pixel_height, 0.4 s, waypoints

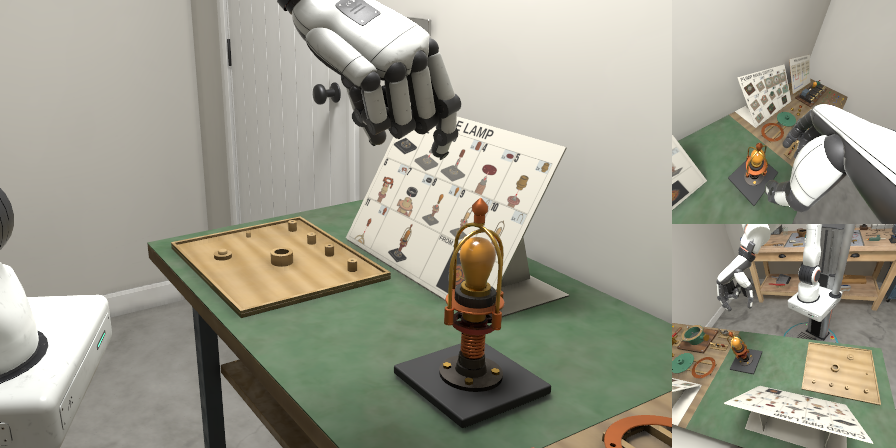R 81 207 853, 22 94 26, 74 1 -67, 45, tips 22 20 175, 21 112 176, 9 62 105, -14 57 94, -30 55 85. Camera 554, 0 35 94, 100 1 0

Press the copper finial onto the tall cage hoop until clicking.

done
